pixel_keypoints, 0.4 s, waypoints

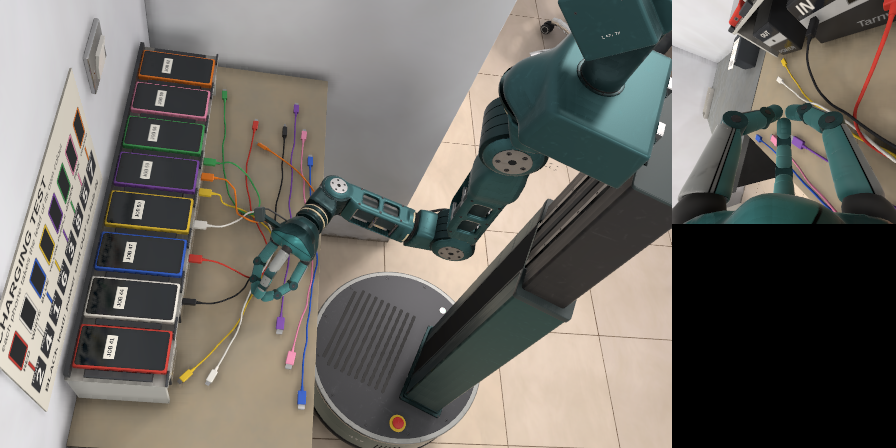R -141 128 1224, -56 83 -4, 5 8 99, 6, tips 0 -11 152, 10 5 152, -10 6 152. Base. Camera 1228, 17 -47 -87

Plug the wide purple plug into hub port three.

R460505529449596536449591540i500500500m500500500 B500500500
